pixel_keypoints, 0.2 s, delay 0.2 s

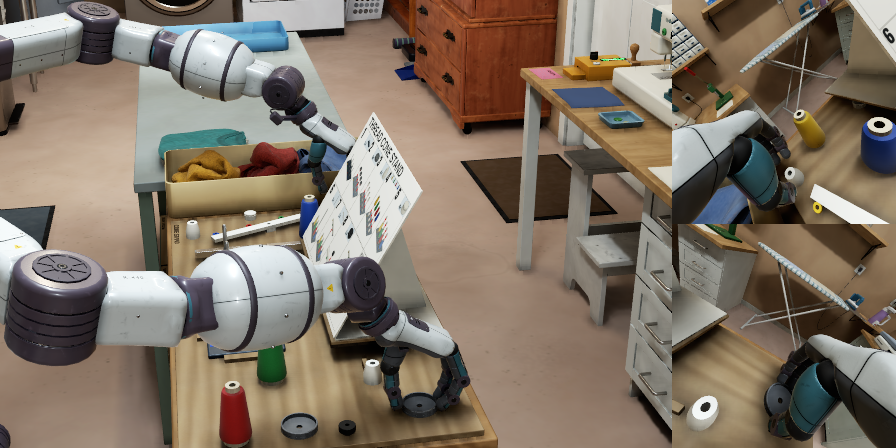R 139 275 1667, 3 91 42, 99 -7 9, 50, tips 21 16 153, 33 86 155, 9 86 155. L 1 -85 2361, 2 91 41, -99 -4 15, 39, tips 21 -28 153, 33 -88 155, 9 -88 154. Base. Camera 971, -2 -91 -41

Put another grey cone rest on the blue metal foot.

R568616498552716498586712497t501516499i499493499m500494499 L498368500486442500513443500t500500500i500501500m500500500 B500500500
